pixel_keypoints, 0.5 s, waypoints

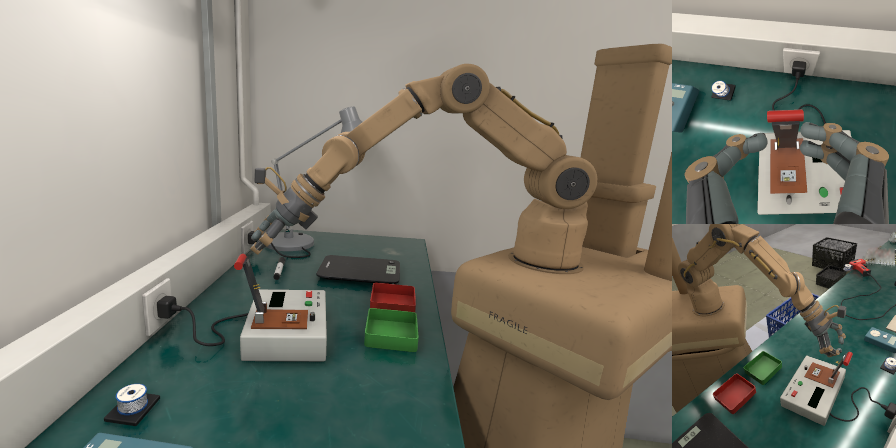R -143 41 726, -69 71 16, -4 -26 97, 29, tips 0 -22 108, 10 21 109, -10 21 109. Camera 422, 3 -97 -25

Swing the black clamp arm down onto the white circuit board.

R464460500413550446424517548t500462514i500541514m500541515
